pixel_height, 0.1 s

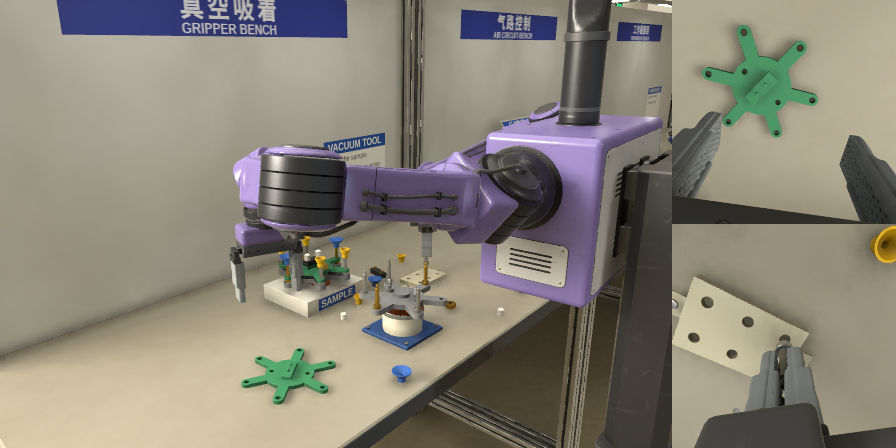R 238 517 1439, 0 100 0, 11 0 99, 8. L -132 388 909, 0 100 0, -91 0 -42, 94. Base. Camera 585, -1 29 96, 100 3 0

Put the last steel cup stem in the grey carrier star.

R427241111500500500492 L268287197 B500500500
